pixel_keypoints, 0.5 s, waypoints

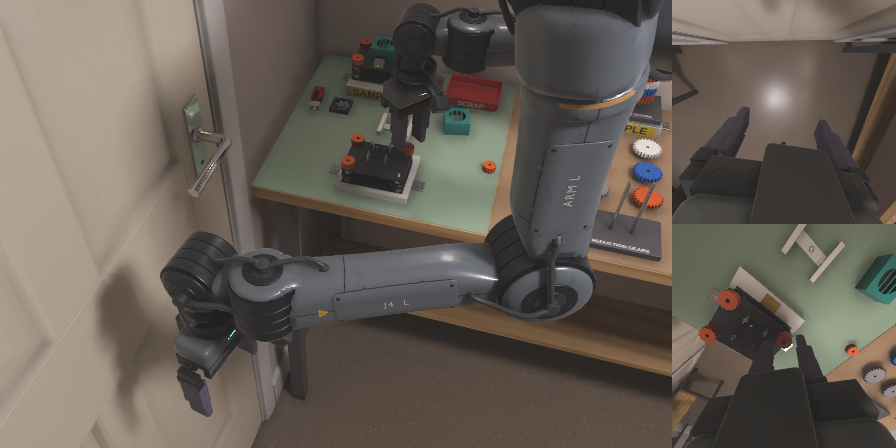R 128 -153 1208, 0 69 73, 84 -40 38, 35. L -145 196 893, 0 69 72, 47 -64 61, 94. Base. Camera 852, 0 -69 -72

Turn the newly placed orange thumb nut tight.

R575285500575385493566355507 L377641500 B500500500
